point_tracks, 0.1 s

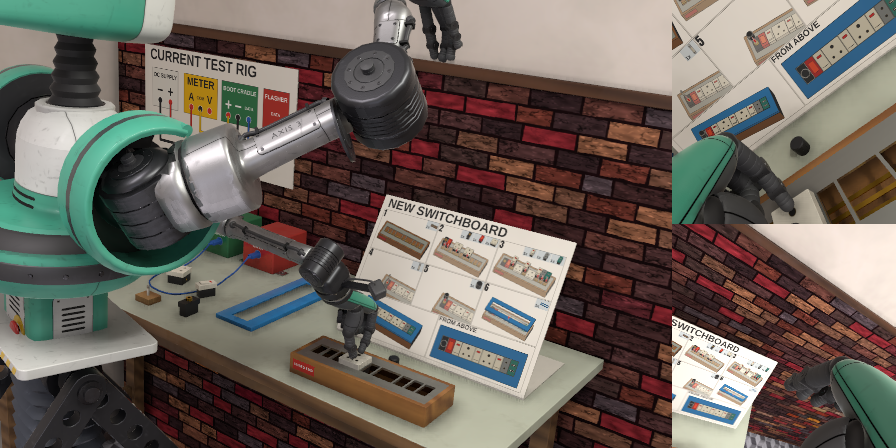R 111 -259 1265, -6 95 31, 80 -14 59, 96, tips 15 -12 123, 21 106 124, 4 106 125, -13 107 122, -28 104 102. L 39 227 1513, -5 95 31, -58 23 -78, 3, tips 15 -34 123, 16 -60 124, 7 -44 65, -10 -41 59, -22 -41 53. Base. Camera 744, 6 -95 -31
0: (415.8, -30.9, 1.228)
1: (379.1, 52.7, 1.231)
2: (436.5, 51.2, 1.299)
3: (0.015, -0.012, 0.123)
4: (0.021, 0.106, 0.124)
5: (0.004, 0.106, 0.125)
6: (-0.013, 0.107, 0.122)
7: (-0.028, 0.104, 0.102)
10: (360.7, 287.5, 1.476)
11: (352.8, 351.0, 1.504)
12: (360.1, 346.6, 1.522)
13: (0.015, -0.034, 0.123)
14: (0.016, -0.060, 0.124)
15: (0.007, -0.044, 0.065)
16: (-0.010, -0.041, 0.059)
17: (-0.022, -0.041, 0.053)
base: (0.000, 0.000, 0.000)

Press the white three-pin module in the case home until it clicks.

0: (416.4, -30.4, 1.229)
1: (379.7, 53.0, 1.232)
2: (437.0, 51.6, 1.300)
10: (360.4, 275.6, 1.474)
11: (347.9, 341.6, 1.493)
12: (362.7, 333.0, 1.530)
13: (0.015, -0.014, 0.125)
14: (0.015, -0.076, 0.126)
15: (0.007, -0.043, 0.071)
16: (-0.010, -0.040, 0.063)
17: (-0.021, -0.039, 0.057)
